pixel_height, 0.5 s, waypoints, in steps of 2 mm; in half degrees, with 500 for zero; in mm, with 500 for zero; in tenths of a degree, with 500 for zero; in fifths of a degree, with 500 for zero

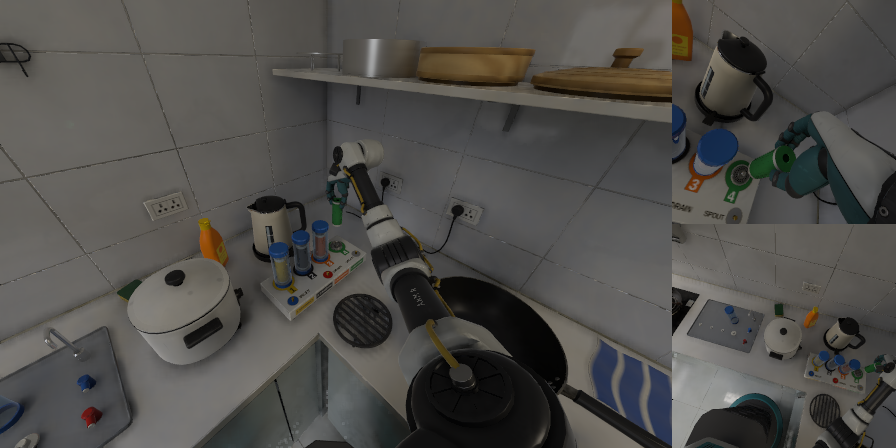R 14 413 705, 0 100 -1, -63 1 77, 27, tips 15 25 124, 24 66 126, 6 67 125, -10 43 56, -22 42 51. Base. Head -45 34. Camera 1465, 1 58 81, 100 -2 0

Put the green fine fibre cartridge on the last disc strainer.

R336218490501500500486t503525492i498487496m500489496r499500500l501499500 B500500500 E500500
